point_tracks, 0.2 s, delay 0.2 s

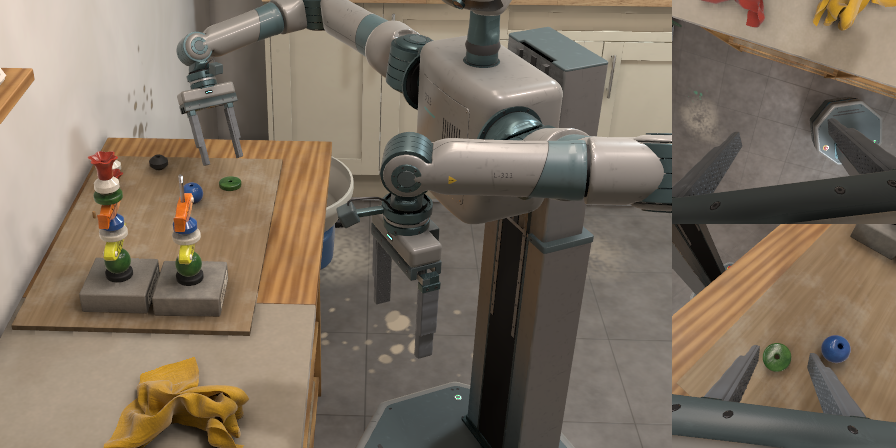R -268 -159 2297, 25 97 6, -89 25 -39, 72. L 97 142 1427, 0 85 53, -38 -49 79, 128. Base. Camera 2018, 0 -85 -52
0: (208.4, 105.8, 2.290)
1: (239.3, 151.1, 2.315)
2: (203.0, 159.7, 2.279)
10: (404.0, 251.2, 1.364)
11: (379.9, 292.3, 1.485)
12: (424.1, 349.4, 1.369)
base: (0.000, 0.000, 0.000)

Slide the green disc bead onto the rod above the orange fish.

0: (209.9, 107.2, 2.313)
1: (240.7, 151.9, 2.338)
2: (205.1, 160.6, 2.300)
10: (403.9, 251.4, 1.363)
11: (379.8, 292.6, 1.485)
12: (424.0, 349.6, 1.368)
